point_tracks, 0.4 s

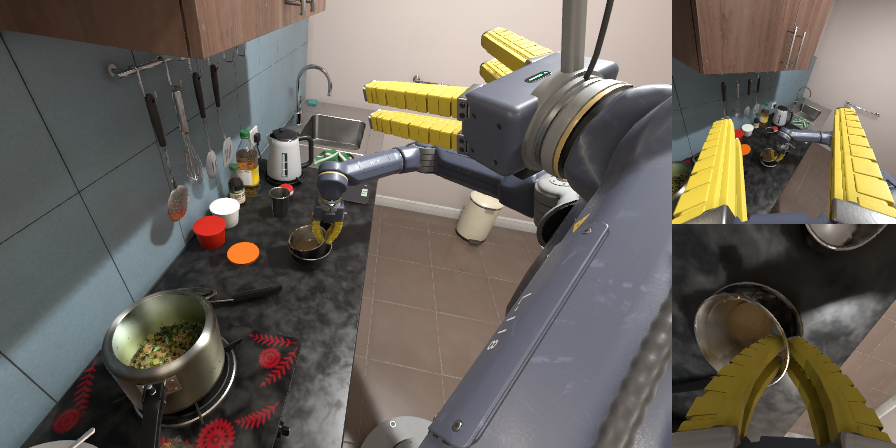R -39 51 1049, -12 77 62, 99 4 15, 1. L 100 -155 331, -38 -56 74, 89 -44 13, 110. Camera 782, 10 -77 -63
0: (327.2, 209.8, 0.974)
1: (320.2, 238.2, 1.048)
2: (326.5, 238.4, 1.051)
10: (522.1, 109.5, 0.242)
11: (480.3, 53.9, 0.339)
12: (375.3, 100.3, 0.323)

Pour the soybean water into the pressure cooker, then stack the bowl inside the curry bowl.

0: (325.9, 212.9, 0.982)
1: (319.9, 240.9, 1.056)
2: (325.9, 241.0, 1.059)
10: (521.9, 109.7, 0.242)
11: (480.3, 54.0, 0.339)
12: (375.2, 100.5, 0.323)
